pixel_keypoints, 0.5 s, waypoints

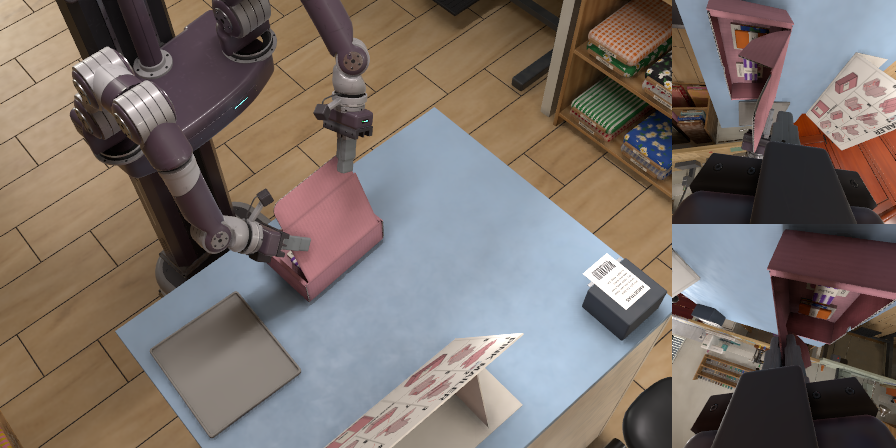R -72 39 1697, 74 10 66, -63 -26 74, 9. L 19 -119 1658, -5 91 41, 67 34 -66, 0. Base. Camera 1584, -7 -55 -83

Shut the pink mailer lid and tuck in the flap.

R419520500468529502462525499 L495349489494436489488432489
